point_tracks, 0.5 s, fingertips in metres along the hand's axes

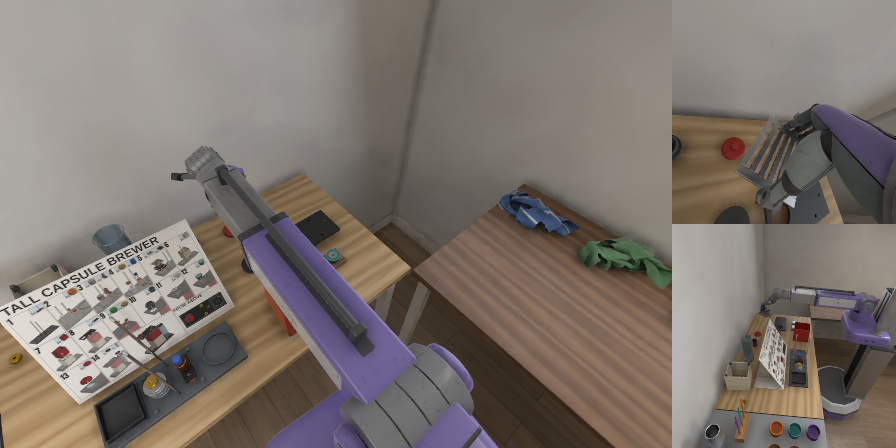R -321 -87 964, -2 67 75, 0 -75 67, 91, tips 16 -8 122, 21 98 121, 4 98 123, -12 98 119, -28 92 103. Base. Camera 894, 0 -66 -75
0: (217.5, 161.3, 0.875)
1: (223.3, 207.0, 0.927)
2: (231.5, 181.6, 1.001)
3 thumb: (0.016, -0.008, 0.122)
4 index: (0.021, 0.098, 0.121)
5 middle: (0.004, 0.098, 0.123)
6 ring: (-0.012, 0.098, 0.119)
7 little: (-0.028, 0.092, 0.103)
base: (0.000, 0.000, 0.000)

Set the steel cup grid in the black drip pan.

0: (185.4, 152.4, 0.750)
1: (196.4, 203.9, 0.806)
2: (202.8, 179.3, 0.871)
3 thumb: (0.014, 0.020, 0.124)
4 index: (0.021, 0.085, 0.123)
5 middle: (0.004, 0.089, 0.123)
6 ring: (-0.012, 0.093, 0.120)
